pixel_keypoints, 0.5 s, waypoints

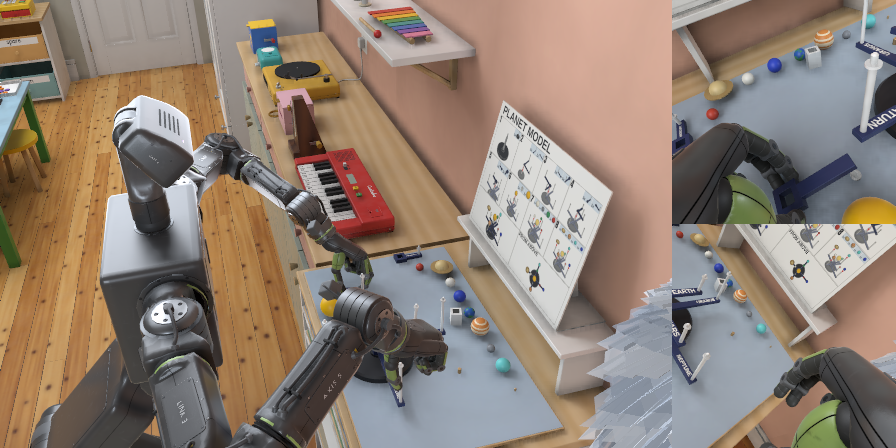R 120 240 1063, 6 83 55, 78 -38 50, 43, tips 15 18 124, 23 76 126, 6 75 125, -10 40 66, -21 39 59. L 39 153 1581, 5 98 18, -100 6 -6, 23, tips 15 -27 124, 24 -65 126, 6 -65 125, -9 -40 60, -21 -40 54. Base. Camera 1802, -5 -84 -54

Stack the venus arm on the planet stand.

R574637500558737499588706501t500499500i500500500m500500500l501500499 L522516507516590502526588507t502485496i499508498m500506498r499499497l500499498 B500500500
